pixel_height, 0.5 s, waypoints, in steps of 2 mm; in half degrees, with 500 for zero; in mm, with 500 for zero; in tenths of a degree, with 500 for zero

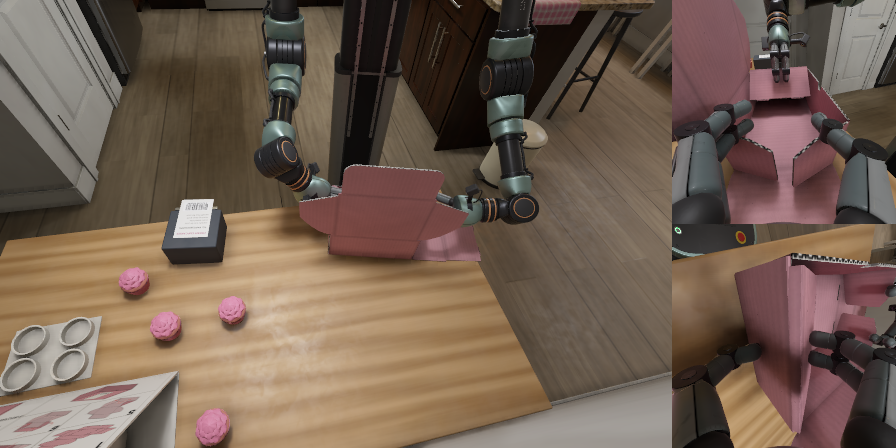R 48 671 511, 60 80 -2, 80 -60 -3, 46, tips 0 -31 130, 12 32 131, -12 32 130. L 244 630 504, -98 17 6, 8 10 99, 65, tips 0 39 146, 12 -43 147, -12 -42 147. Base. Camera 1506, 5 81 59, 100 -6 0

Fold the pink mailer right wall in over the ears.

R334219410500500504480t500512497i500490498m500490498 L416211434501500500505t500504499i500500500m500499500 B500500500
